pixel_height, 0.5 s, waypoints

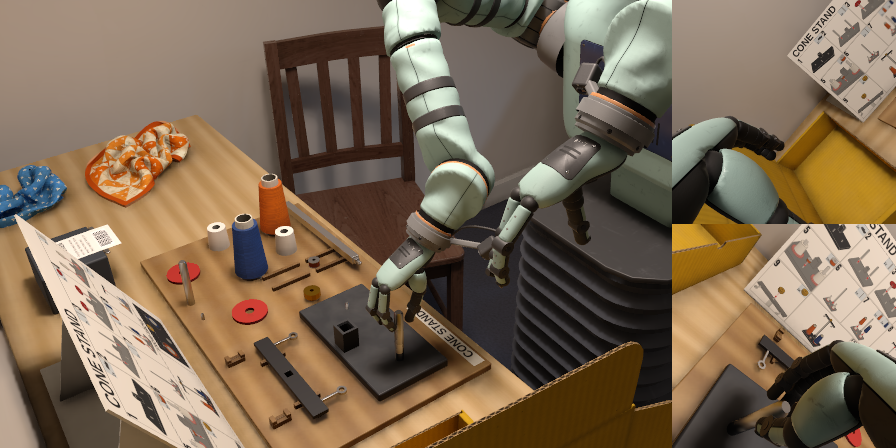R 45 644 753, 0 100 0, -92 0 -39, 15, tips 14 25 104, 20 53 105, 5 52 105. L 162 388 536, 0 100 0, 89 0 46, 81, tips 13 10 103, 18 -89 104, 3 -90 105. Base. Camera 747, -3 54 84, 100 6 0

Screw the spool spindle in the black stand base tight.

R398317103500390499496t499503500i500497500m500498500 L538250359500500500500 B500500500
